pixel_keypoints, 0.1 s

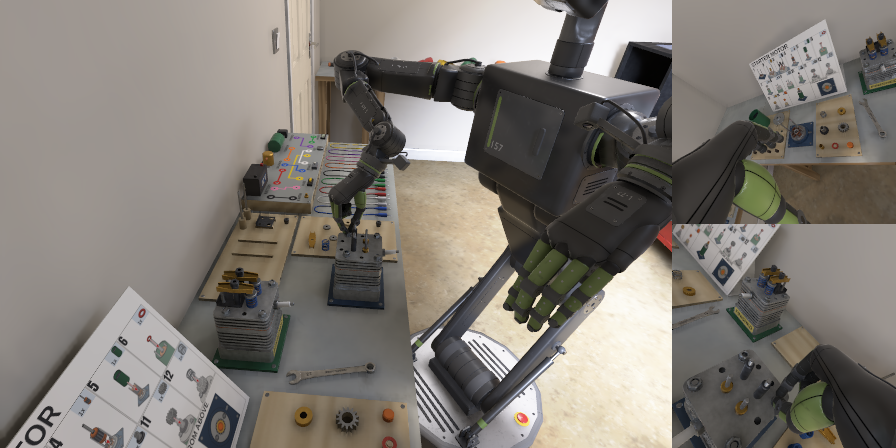R 30 11 904, 3 91 41, -94 17 -31, 0, tips 16 42 122, 16 55 124, 7 44 64, -10 41 57, -21 41 52. L 253 77 450, -2 83 56, 90 -23 37, 96, tips 15 12 123, 21 -106 124, 4 -106 125, -13 -107 122, -28 -104 102. Base. Camera 652, 2 -83 -56

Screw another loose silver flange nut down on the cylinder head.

R516434503516507499509506507t500504498i501492497m500501499r499502499l500500500 L755468501747578501678620501 B500500500
